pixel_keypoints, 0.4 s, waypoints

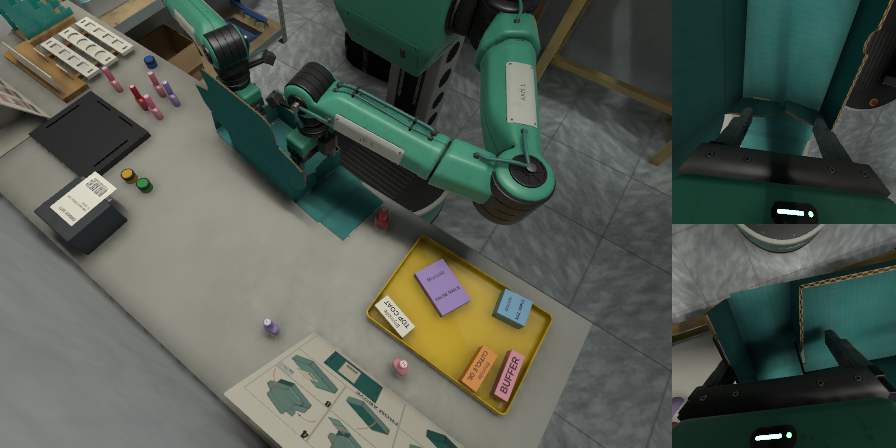R -219 -262 947, 5 50 87, 71 59 -38, 110. L -43 -135 828, 1 46 89, 68 -65 33, 84. Base. Camera 752, -1 -46 -89

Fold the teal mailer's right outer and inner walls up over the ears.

R391264476398323477427344446 L478357514497391514462434511 B500500500
